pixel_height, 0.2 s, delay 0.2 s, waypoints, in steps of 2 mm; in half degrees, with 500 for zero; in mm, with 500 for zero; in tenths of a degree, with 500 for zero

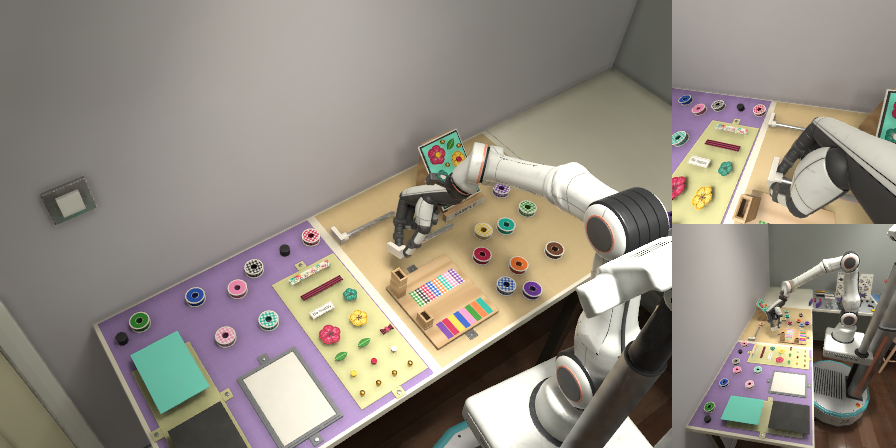R 157 1253 981, -30 81 -51, -46 34 82, 6, tips 22 46 176, 22 82 178, 9 64 90, -14 60 80, -31 59 73. Base. Camera 2147, 0 77 64, 100 0 0

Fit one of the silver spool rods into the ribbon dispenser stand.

R421251455471497480494t502527491i504475490m500500500r500500500l501500501 B500500500
